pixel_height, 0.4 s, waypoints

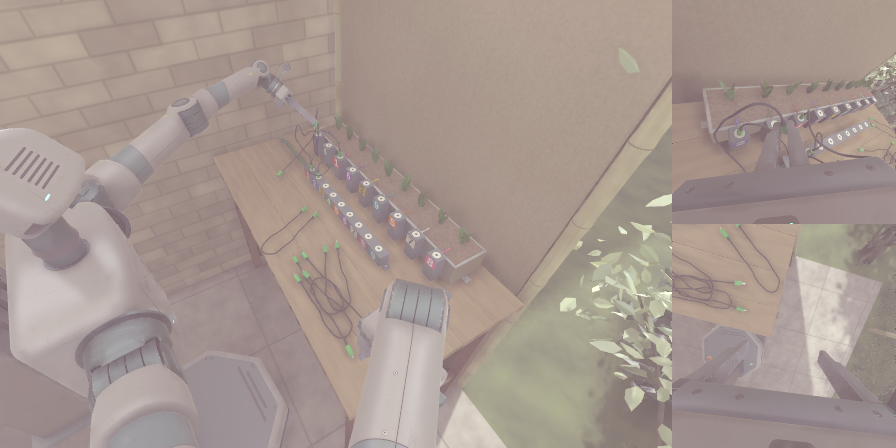R 87 625 199, 0 100 0, 59 0 -81, 128. L -101 679 1203, 74 64 -21, 18 -48 -86, 12. Base. Camera 885, -1 73 69, 100 1 0

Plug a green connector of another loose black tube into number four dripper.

R389384260500500500500 L324131157555533476488 B500500501
